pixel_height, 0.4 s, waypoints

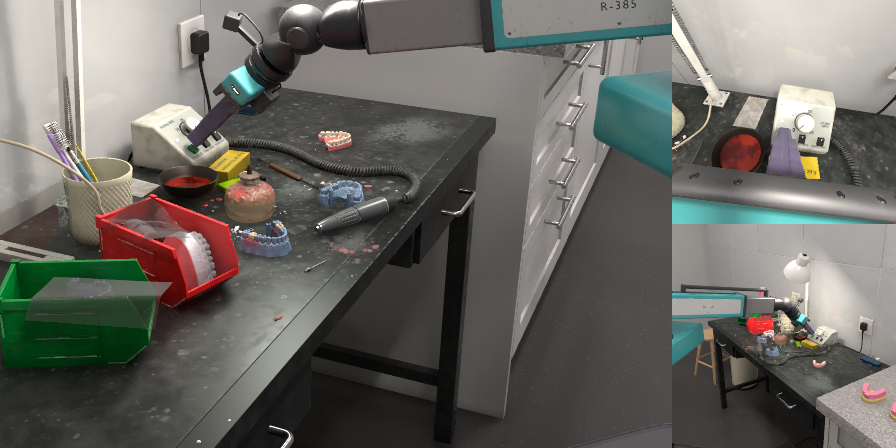R -213 519 1459, -64 72 27, 38 0 92, 0. Camera 587, 1 42 91, 100 -2 0

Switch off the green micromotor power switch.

R196139062
